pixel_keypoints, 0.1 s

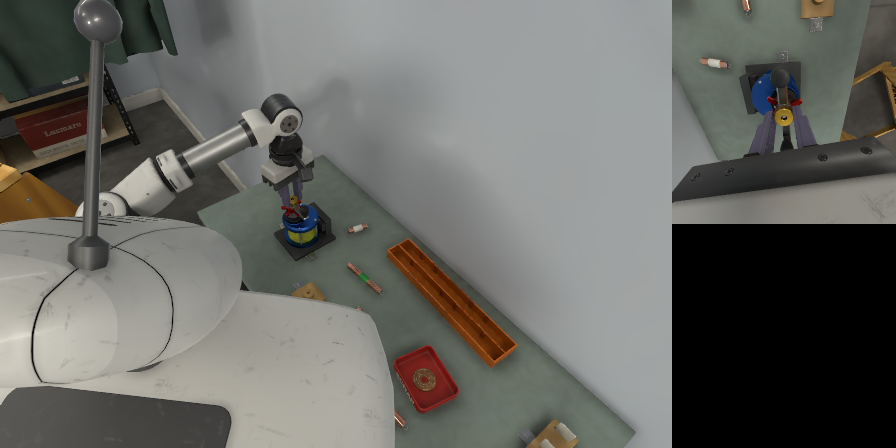R -102 -60 958, 1 67 74, -70 54 -47, 25. Camera 826, -1 -67 -74

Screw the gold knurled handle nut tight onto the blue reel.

R450400500460459491451461509
